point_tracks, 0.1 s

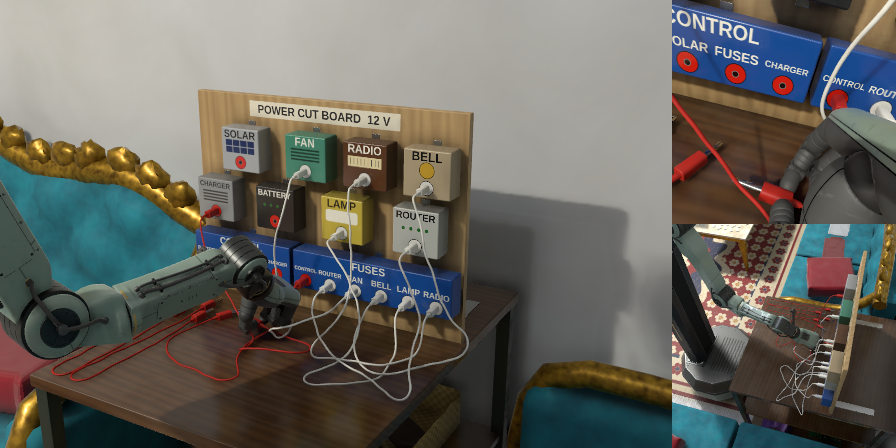R -150 203 1597, -26 80 54, 66 -27 70, 1, tips 24 41 128, 25 69 131, 8 53 77, -13 50 69. Base. Camera 694, -1 -95 -31
0: (271.2, 280.2, 1.532)
1: (254.3, 328.8, 1.590)
2: (261.9, 325.0, 1.605)
3: (0.024, 0.041, 0.128)
4: (0.025, 0.069, 0.131)
5: (0.008, 0.053, 0.077)
6: (-0.013, 0.050, 0.069)
base: (0.000, 0.000, 0.000)

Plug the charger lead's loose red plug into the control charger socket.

0: (272.4, 266.8, 1.520)
1: (255.7, 316.2, 1.579)
2: (263.5, 312.7, 1.593)
3: (0.026, 0.062, 0.116)
4: (0.029, 0.047, 0.117)
5: (0.008, 0.053, 0.076)
6: (-0.013, 0.052, 0.068)
